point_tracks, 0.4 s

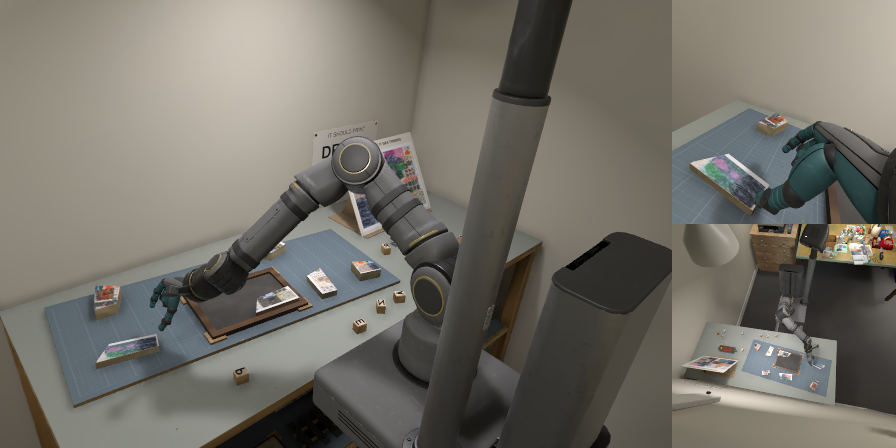R -365 185 998, -53 82 22, -53 -52 67, 39, tips 13 4 104, 12 74 105, 5 36 62. Base. Camera 738, 7 -88 -46
0: (184.2, 266.4, 0.972)
1: (161.0, 322.4, 0.979)
2: (153.0, 303.9, 1.018)
3: (0.013, 0.004, 0.104)
4: (0.012, 0.074, 0.105)
5: (0.005, 0.036, 0.062)
base: (0.000, 0.000, 0.000)

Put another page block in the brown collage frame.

0: (161.0, 276.1, 0.957)
1: (135.8, 333.9, 0.956)
2: (132.2, 316.3, 1.001)
3: (0.013, 0.005, 0.104)
5: (0.005, 0.037, 0.061)
